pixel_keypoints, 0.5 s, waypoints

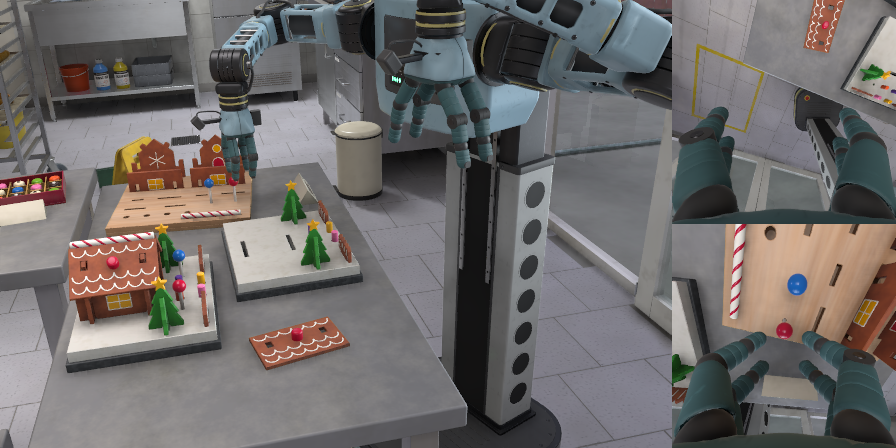R -203 -118 1430, 4 91 41, -35 -37 86, 36, tips 18 -26 131, 19 26 131, -19 25 131, -19 -25 131. L 131 -105 857, 4 91 41, -56 -32 77, 112, tips 19 66 131, 19 -66 131, -19 -66 131, -19 66 131. Base. Camera 563, -4 -91 -41

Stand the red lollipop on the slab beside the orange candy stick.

R400349506408434511404426500t500506499i500491499m500493499r500508498 L602234500568360500637395500 B500500500
